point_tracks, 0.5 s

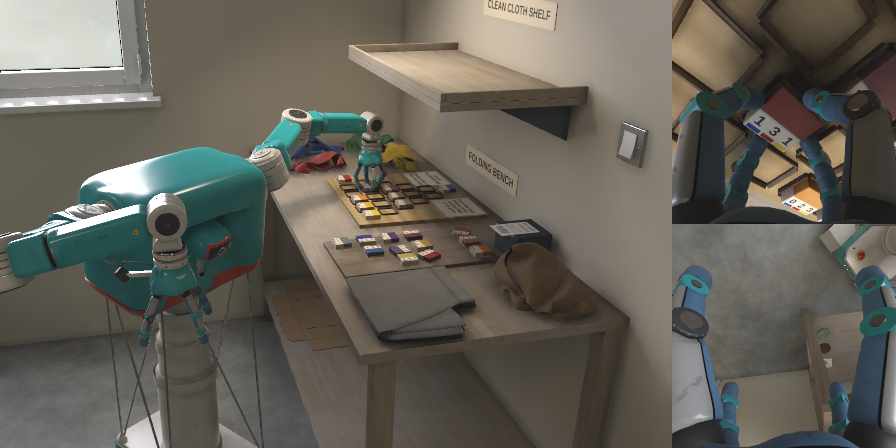R -292 185 1301, 0 92 38, 64 -29 71, 126, tips 0 -73 123, 72 0 123, 0 72 123, -72 0 123. L 115 -134 2408, 0 93 38, 97 -8 21, 45, tips 0 29 123, 29 0 123, 0 -29 123, -29 0 123. Base. Camera 1623, 1 -93 -38
0: (170.5, 264.8, 1.255)
1: (143.1, 339.8, 1.249)
2: (206.8, 308.4, 1.352)
3: (0.000, -0.073, 0.123)
4: (0.072, 0.000, 0.123)
5: (0.000, 0.072, 0.123)
6: (-0.072, 0.000, 0.123)
10: (369.5, 149.7, 2.363)
11: (377.8, 183.0, 2.415)
12: (359.6, 184.4, 2.401)
13: (0.000, 0.029, 0.123)
14: (0.029, 0.000, 0.123)
15: (0.000, -0.029, 0.123)
16: (-0.029, 0.000, 0.123)
base: (0.000, 0.000, 0.000)

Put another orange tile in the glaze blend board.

0: (170.3, 264.8, 1.255)
1: (143.0, 339.8, 1.249)
2: (206.7, 308.4, 1.352)
10: (375.4, 142.7, 2.322)
11: (385.6, 177.4, 2.368)
12: (363.5, 177.4, 2.367)
13: (0.000, 0.033, 0.123)
14: (0.033, 0.000, 0.123)
15: (0.000, -0.034, 0.123)
16: (-0.034, 0.000, 0.123)
